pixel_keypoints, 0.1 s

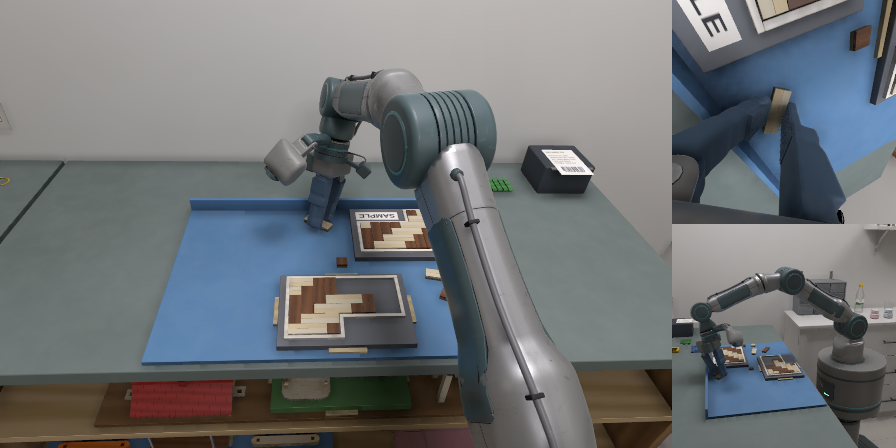R -41 -6 940, -22 91 34, -49 20 -85, 18. Base. Camera 597, 4 -79 -61

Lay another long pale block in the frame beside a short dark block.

R492406494483488491476492497 B500500500
